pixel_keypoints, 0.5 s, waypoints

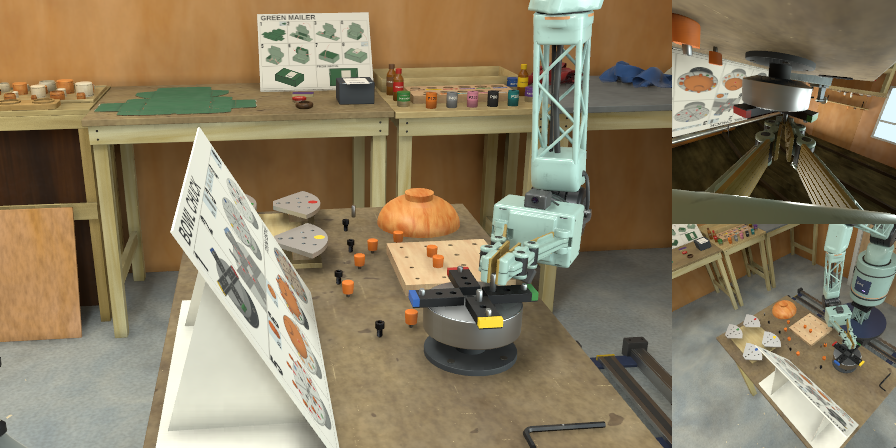R 207 55 1011, -46 23 -86, 89 16 -44, 6. Base. Camera 507, -1 -94 -34

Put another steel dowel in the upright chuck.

R684536503652569502668573504 B500500500
